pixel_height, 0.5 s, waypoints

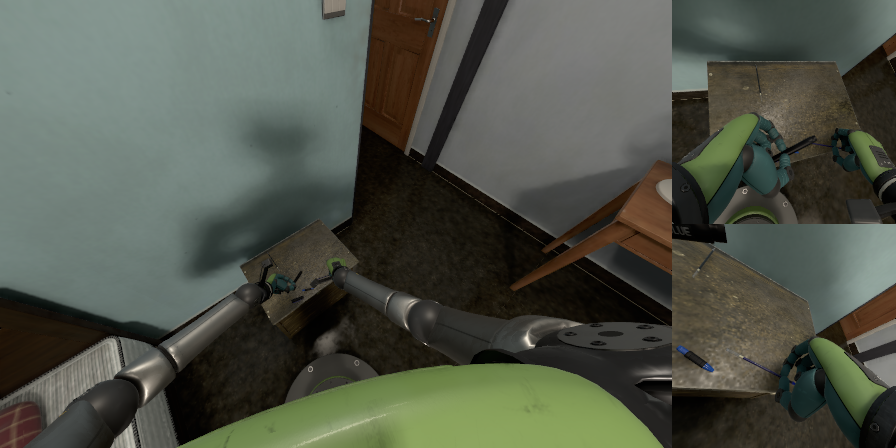R -15 927 399, -1 100 0, -26 0 97, 0, tips 17 39 106, 20 52 108, 7 44 64, -10 41 57, -21 41 52. L -156 826 316, 77 64 10, 52 -52 -67, 0, tips 18 -37 106, 19 -56 108, 6 -45 62, -10 -43 56, -22 -42 51. Camera 949, 0 81 59, 100 0 0

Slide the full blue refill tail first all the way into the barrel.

R331272035500499500500t502511494i501489493m500501499r499503498l500501499 L293283122497506499501t501495498i502506497m500500500r500500500l500500500
